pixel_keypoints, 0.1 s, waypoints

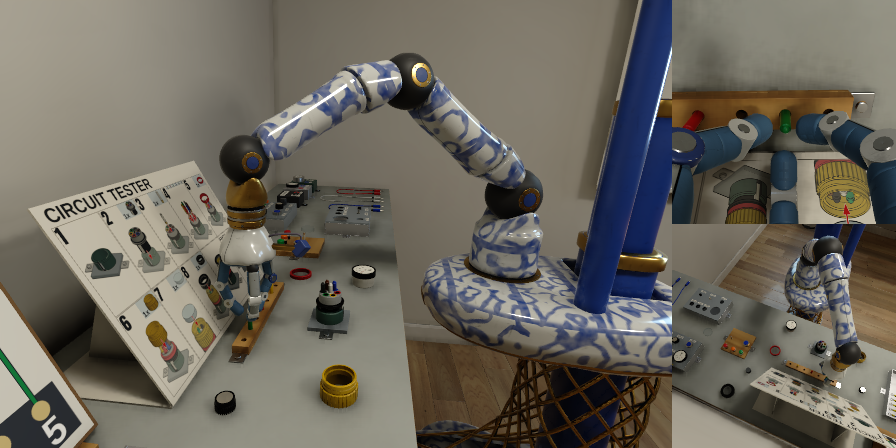R -148 143 662, -4 96 29, -60 21 -77, 19, tips 0 -17 147, 15 9 147, -15 9 147. Base. Camera 390, 3 -96 -29

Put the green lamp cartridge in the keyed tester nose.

R411531503423622505403637499t500499500i501500500m500500500
